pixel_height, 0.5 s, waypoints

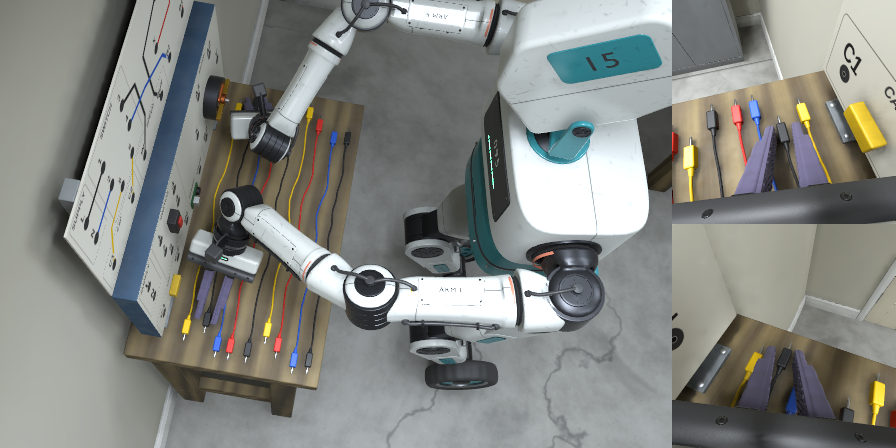R -67 1443 811, -15 69 71, 99 9 12, 24. L -143 1443 346, -26 76 -59, -95 -9 31, 22. Camera 1464, 7 93 35, 100 -7 0

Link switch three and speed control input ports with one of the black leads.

R255103020500501500490 L207313020
